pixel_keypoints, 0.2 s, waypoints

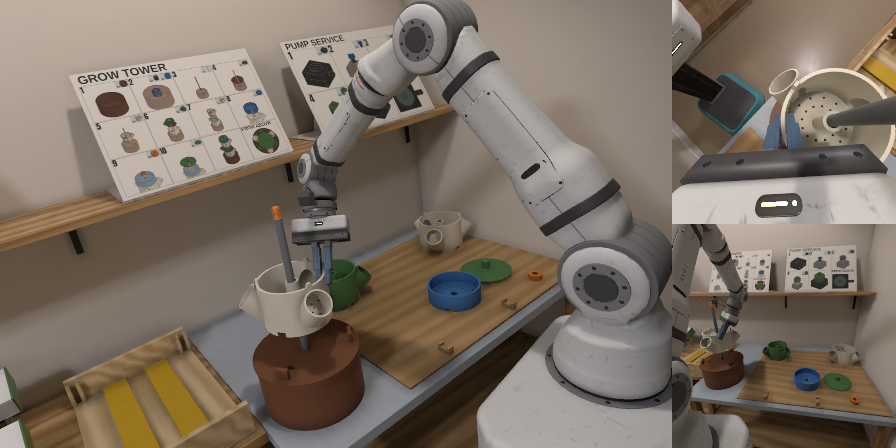R -24 108 908, 6 98 -19, -98 9 16, 7. Camera 698, -16 -92 -36

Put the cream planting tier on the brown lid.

R488521517496609518485610517
